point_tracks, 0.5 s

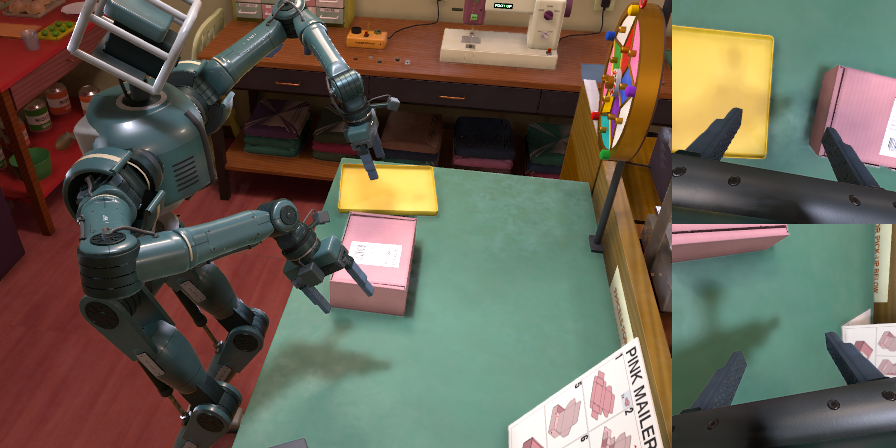R 19 137 1207, 59 71 39, 79 -38 -48, 90. L 97 -146 1556, 34 78 52, -20 60 -77, 90. Base. Camera 1848, -1 -80 -60
0: (306.4, 252.0, 1.160)
1: (322.3, 305.9, 1.234)
2: (369.1, 286.6, 1.181)
10: (359.1, 119.2, 1.494)
11: (371.8, 174.8, 1.514)
12: (378.6, 150.5, 1.599)
base: (0.000, 0.000, 0.000)

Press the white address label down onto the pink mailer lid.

done
